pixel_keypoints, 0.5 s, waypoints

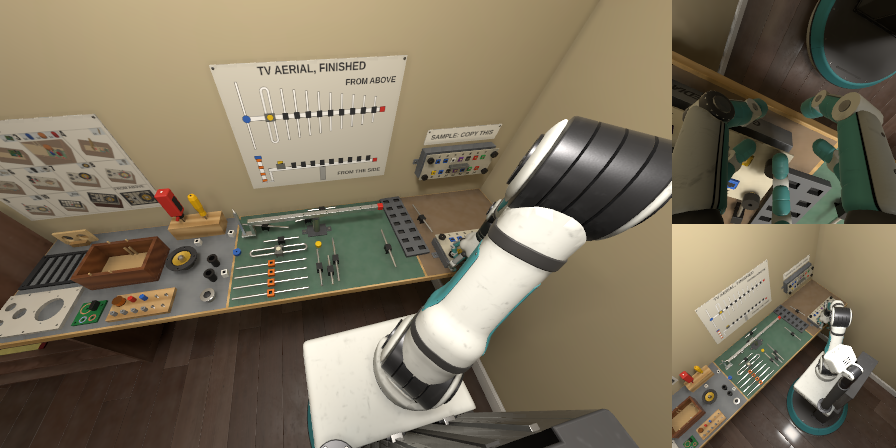R 439 139 782, 0 64 77, -96 -22 18, 57, tips 0 -40 147, 38 -12 147, 24 33 147, -20 21 143, -38 -12 147. Base. Camera 758, 0 -64 -76

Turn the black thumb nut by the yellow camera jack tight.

R637519527634554522609545524t500500500i501499500m500500500r498521504l500500500 B500500500
